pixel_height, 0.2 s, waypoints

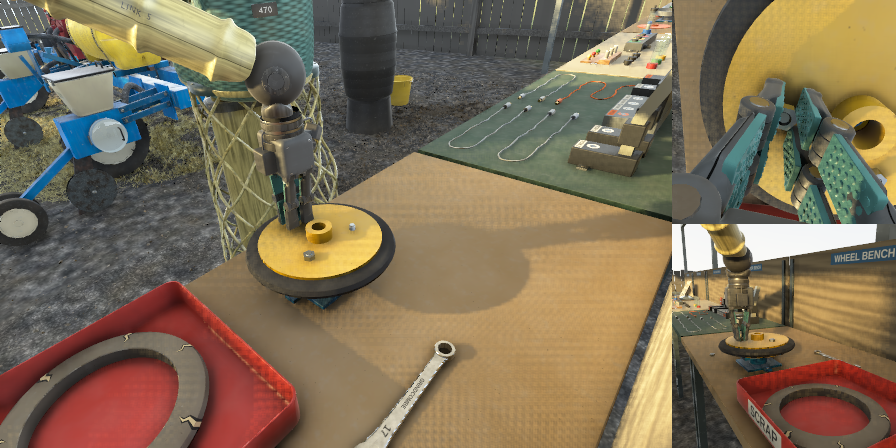R -95 352 569, 0 100 0, 61 0 -79, 12. Base. Camera 462, -4 55 83, 100 7 0

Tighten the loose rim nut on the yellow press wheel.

R294212111500500500512 B500500500
